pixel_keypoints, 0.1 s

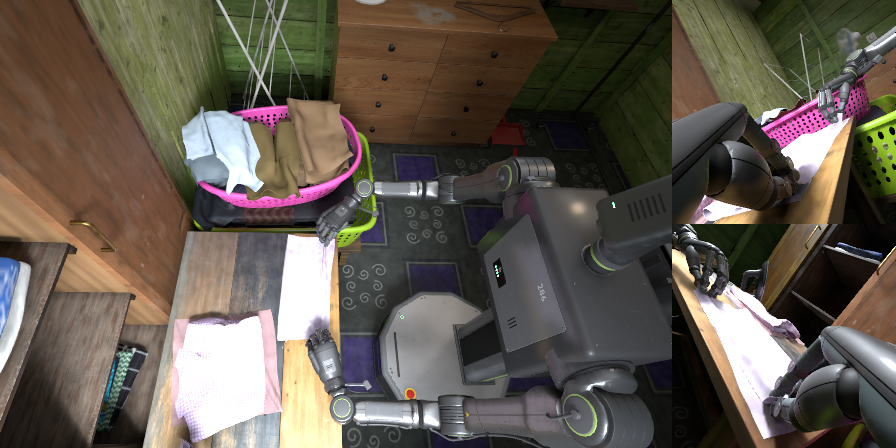R -35 67 1406, -42 72 55, -56 27 -78, 0, tips 18 52 148, 26 64 150, 5 60 150, -15 57 144, -32 59 130. L -39 376 1231, -21 -28 94, 25 91 33, 0, tips 14 -50 148, 26 -60 149, 5 -63 150, -15 -58 145, -33 -60 130. Camera 1616, 8 -49 -87

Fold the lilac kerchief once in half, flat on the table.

R506492502494524502492527502t501515494i498489496m500494497r500500500l500500500 L499697501492668501491661501t505485495i498510497m501507497r500500500l500500500
